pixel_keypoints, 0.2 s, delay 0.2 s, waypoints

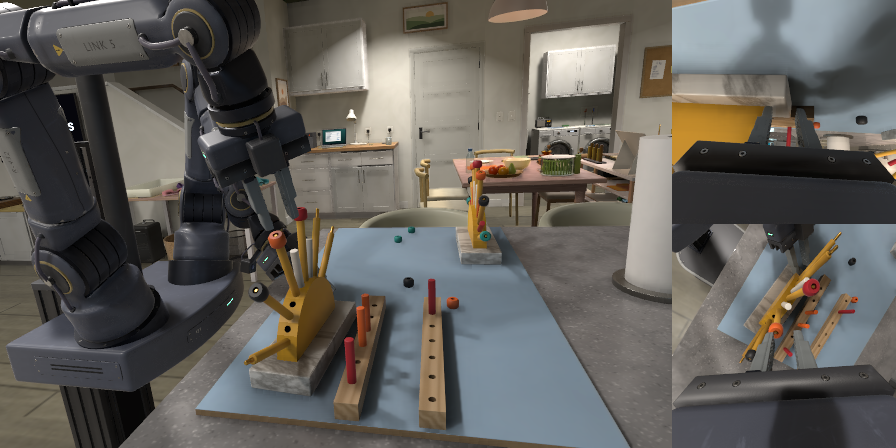R -73 -13 523, 19 79 58, 85 -42 30, 25. L -24 125 757, 69 70 -18, 47 -23 85, 30. Base. Camera 361, -7 -97 -25

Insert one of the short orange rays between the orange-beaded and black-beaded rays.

R500440648493573576524562572 L445540504493603511479621506 B500500500
